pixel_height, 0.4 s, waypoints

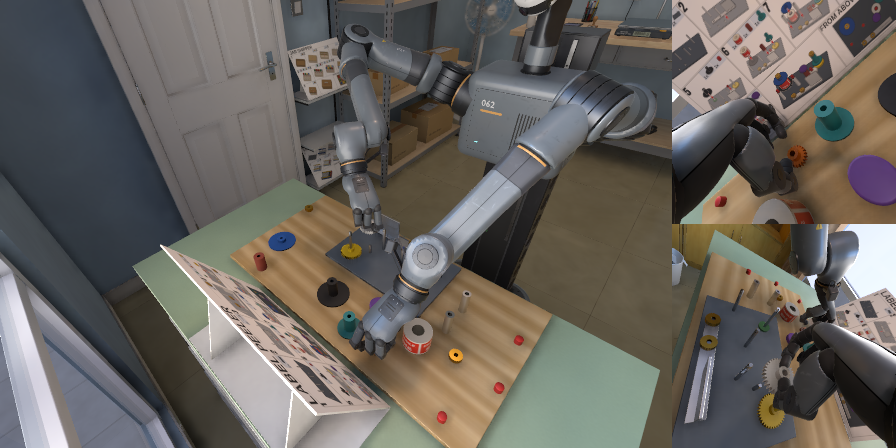R 47 546 644, -1 100 0, 23 0 -97, 5, tips 17 31 107, 25 59 109, 6 45 64, -13 42 57. L 45 619 367, 0 100 0, 79 0 62, 16, tips 17 -24 108, 26 -69 109, 6 -44 75, -13 -41 67. Base. Camera 662, -4 64 77, 100 6 0

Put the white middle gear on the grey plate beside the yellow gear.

R368240066500500500495t501505499i500495498m500500500r500499500 L377341043500500500499t500500500i500500500m500500500r500500500
